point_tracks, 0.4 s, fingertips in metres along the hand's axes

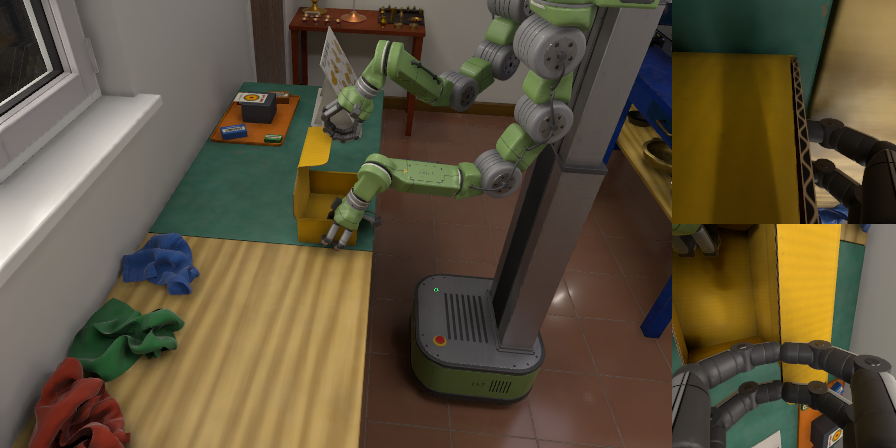R -12 -239 1330, -55 63 55, -83 -48 -29, 0, tips 18 -8 131, 18 4 129, -18 4 129, -18 -7 132. L -21 45 1341, -48 67 57, -8 62 -78, 5, tips 19 11 128, 18 -10 128, -18 -10 128, -18 11 129. Base. Camera 877, 2 -78 -62
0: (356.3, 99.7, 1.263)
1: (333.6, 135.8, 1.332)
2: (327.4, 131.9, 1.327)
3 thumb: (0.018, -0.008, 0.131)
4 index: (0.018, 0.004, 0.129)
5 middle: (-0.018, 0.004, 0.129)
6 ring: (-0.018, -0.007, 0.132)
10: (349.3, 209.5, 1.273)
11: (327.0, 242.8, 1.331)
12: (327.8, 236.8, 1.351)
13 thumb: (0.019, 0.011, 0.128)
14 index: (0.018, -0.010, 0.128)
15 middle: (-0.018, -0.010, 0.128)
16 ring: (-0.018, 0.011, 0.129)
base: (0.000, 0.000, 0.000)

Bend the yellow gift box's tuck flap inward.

0: (337.7, 74.3, 1.226)
1: (330.6, 118.1, 1.301)
2: (323.2, 116.2, 1.299)
3 thumb: (0.018, -0.001, 0.126)
4 index: (0.018, -0.004, 0.124)
5 middle: (-0.018, -0.005, 0.124)
6 ring: (-0.018, 0.004, 0.124)
10: (350.1, 213.1, 1.279)
11: (327.0, 244.8, 1.340)
12: (327.7, 240.0, 1.355)
13 thumb: (0.019, 0.007, 0.126)
14 index: (0.018, -0.001, 0.122)
15 middle: (-0.018, 0.000, 0.123)
16 ring: (-0.018, -0.001, 0.122)
